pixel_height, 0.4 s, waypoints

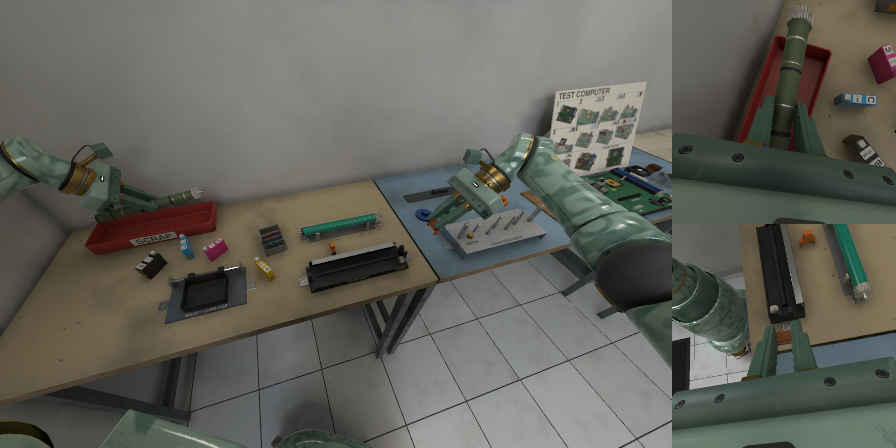R 237 386 383, -69 70 -19, -27 0 96, 17. L -484 396 458, 46 80 38, 41 19 -89, 23. Base. Head 12 46. Camera 509, 0 72 69, 100 0 0

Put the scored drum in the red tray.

R436220123500500500483 L152211078500499501477 B500500500 E499500
